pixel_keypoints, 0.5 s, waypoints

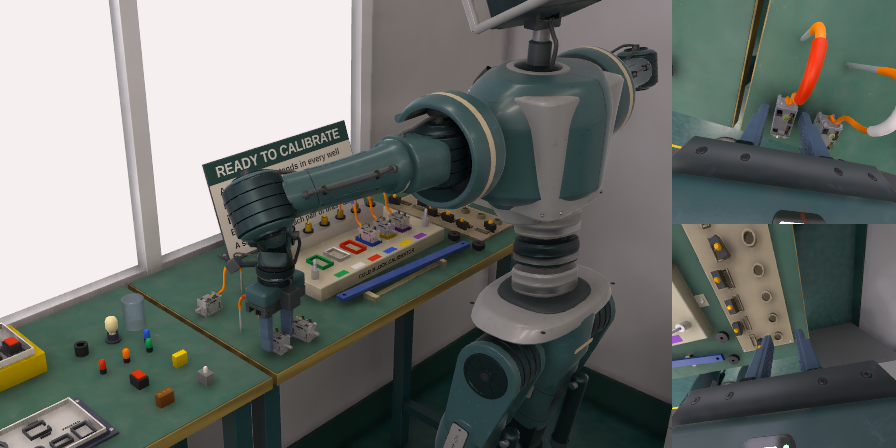R 372 -138 2023, 0 91 42, 70 -30 64, 31. L -107 207 1536, 0 91 41, 60 -33 73, 42. Base. Camera 849, 0 -91 -42

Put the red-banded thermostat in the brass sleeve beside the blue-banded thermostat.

L439581500446661494434674506
